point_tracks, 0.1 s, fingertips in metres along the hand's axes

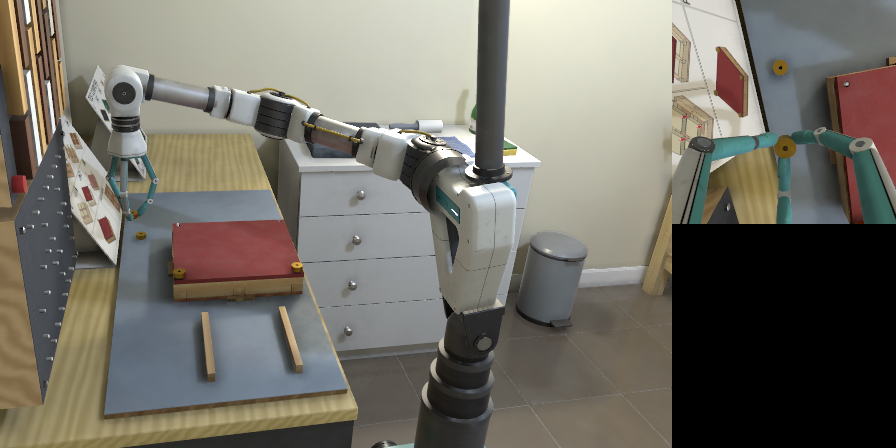R -474 -26 1508, -7 90 43, 89 25 -38, 20, tips 0 -14 199, 14 8 199, -16 9 199. Base. Camera 784, 7 -90 -43
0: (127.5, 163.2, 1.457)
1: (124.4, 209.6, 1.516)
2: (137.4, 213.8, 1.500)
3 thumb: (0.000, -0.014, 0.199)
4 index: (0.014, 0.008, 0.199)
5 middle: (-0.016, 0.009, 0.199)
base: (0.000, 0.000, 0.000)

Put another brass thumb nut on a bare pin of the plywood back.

0: (132.2, 158.7, 1.461)
1: (130.3, 206.8, 1.512)
2: (141.0, 207.4, 1.513)
3 thumb: (0.000, -0.006, 0.196)
4 index: (0.003, 0.002, 0.195)
5 middle: (-0.006, 0.003, 0.195)
